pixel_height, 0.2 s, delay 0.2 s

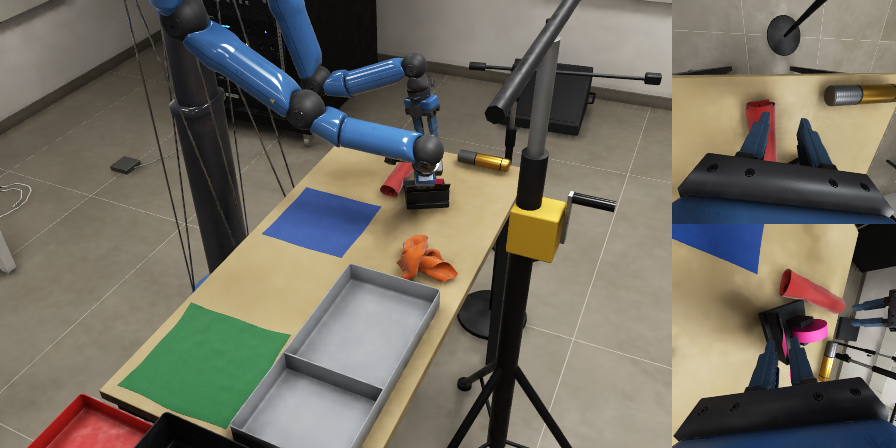R 169 1043 1555, 0 79 62, 1 -62 79, 19. L 218 1079 1861, 18 98 -9, 77 -20 -60, 40. Base. Camera 1165, -4 60 80, 100 6 0

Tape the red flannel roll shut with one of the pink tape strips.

R420180119500500500481 L426133086
